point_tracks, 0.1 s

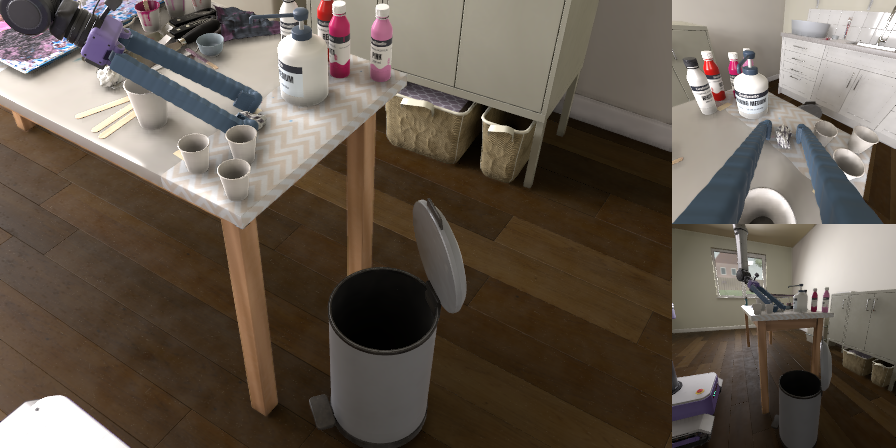R -172 -209 1398, 83 40 38, 0 69 -73, 66. Camera 1551, -1 -73 -69
0: (187.1, 83.0, 1.352)
1: (246.5, 100.3, 1.429)
2: (242.3, 126.4, 1.366)

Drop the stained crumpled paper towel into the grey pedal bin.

0: (187.1, 83.3, 1.352)
1: (245.5, 106.6, 1.414)
2: (243.3, 120.5, 1.381)
